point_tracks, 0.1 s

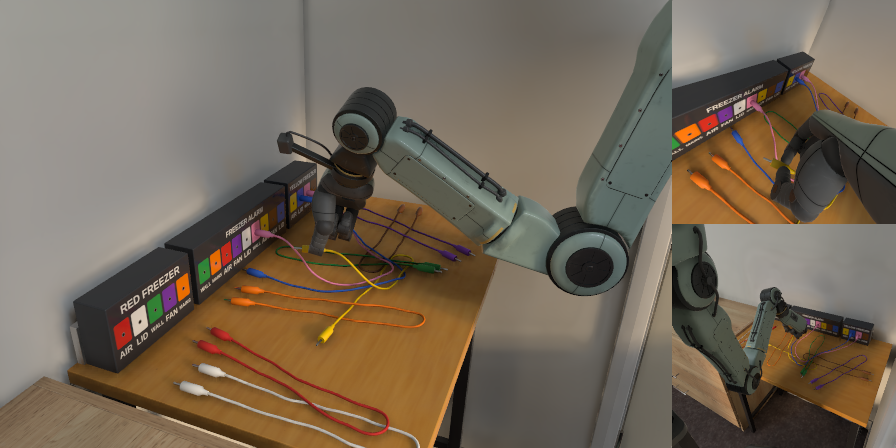R -32 49 928, -26 94 22, 6 -21 98, 0, tips 23 42 128, 25 66 131, 8 54 75, -13 52 68. Camera 494, 0 -91 -41
0: (334.1, 182.2, 0.901)
1: (314.6, 254.6, 0.918)
2: (315.7, 251.4, 0.938)
3: (0.023, 0.042, 0.128)
4: (0.025, 0.066, 0.131)
5: (0.008, 0.054, 0.075)
6: (-0.013, 0.052, 0.068)

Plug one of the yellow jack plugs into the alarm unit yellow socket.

0: (326.6, 173.9, 0.942)
1: (303.6, 242.2, 0.957)
2: (307.1, 240.2, 0.977)
3: (0.024, 0.053, 0.123)
4: (0.027, 0.056, 0.126)
5: (0.008, 0.055, 0.075)
